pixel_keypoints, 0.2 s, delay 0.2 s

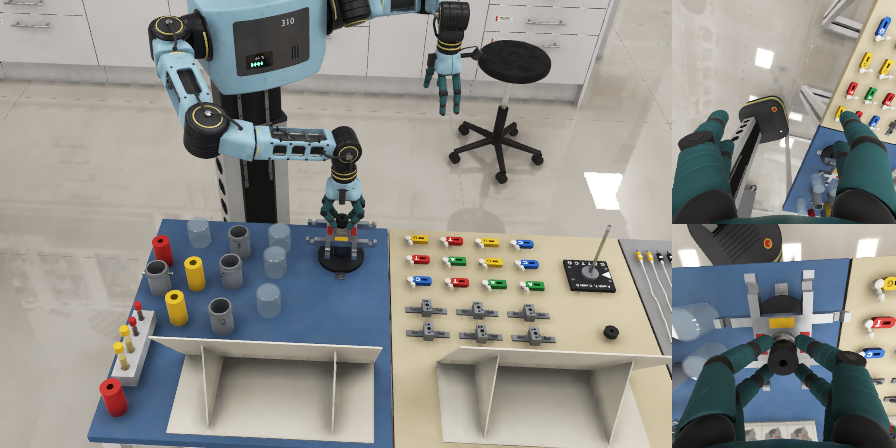R 16 -13 1616, -2 73 68, 100 7 -5, 21, tips 18 -19 131, 19 19 131, -19 19 131, -19 -19 131. L 274 -334 1715, -2 73 68, 21 67 -71, 112, tips 19 66 131, 19 -66 131, -19 -66 131, -19 66 131. Base. Camera 1226, 2 -73 -68

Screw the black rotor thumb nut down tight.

R507434500501497491510484508t500500500i500501500m500500500r500500500 B500500500
